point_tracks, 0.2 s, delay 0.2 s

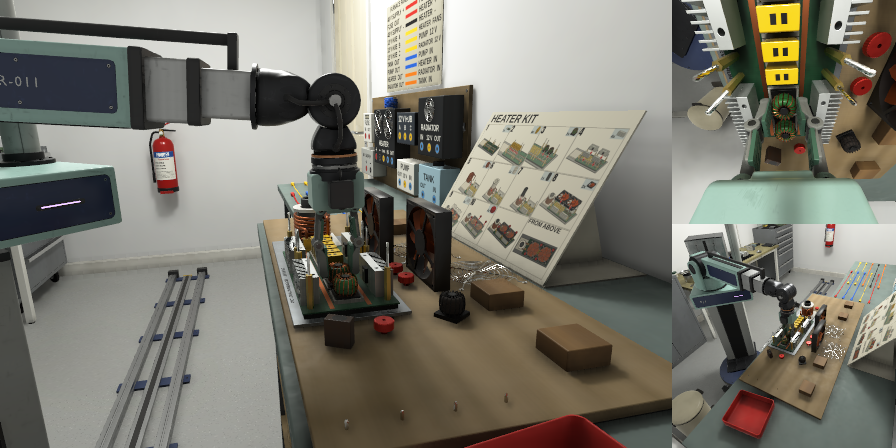R 3 58 659, 4 97 24, 98 -8 18, 32. Base. Camera 276, -3 -97 -24
0: (334.1, 180.8, 0.630)
1: (319.7, 264.5, 0.654)
2: (354.4, 261.0, 0.664)
base: (0.000, 0.000, 0.000)

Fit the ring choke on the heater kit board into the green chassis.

0: (335.2, 192.8, 0.635)
1: (323.7, 275.1, 0.659)
2: (351.1, 272.5, 0.667)
